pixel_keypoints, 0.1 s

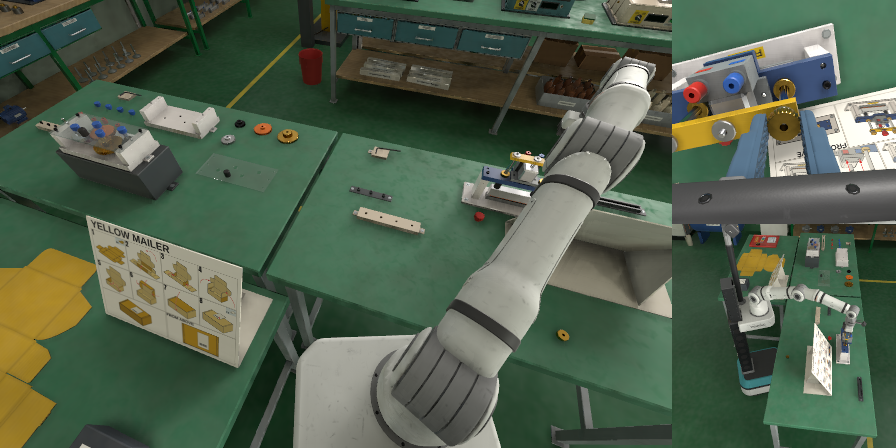R 628 -182 817, 0 59 80, 88 38 -28, 26. Base. Head -2 53. Camera 764, 0 -60 -80

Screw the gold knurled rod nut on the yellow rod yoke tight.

R753344501712397501736405501 B500500500 E501500
